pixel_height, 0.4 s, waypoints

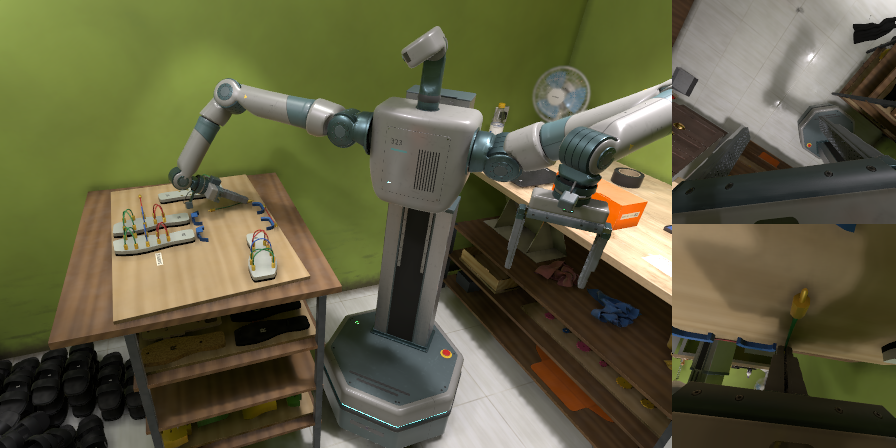R -322 794 1512, 76 51 41, -48 1 88, 2. L 450 514 721, 0 100 0, -91 0 42, 128. Base. Camera 833, 2 51 86, 100 -4 0

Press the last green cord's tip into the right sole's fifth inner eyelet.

R239171150496498549498 L544270319 B500500500
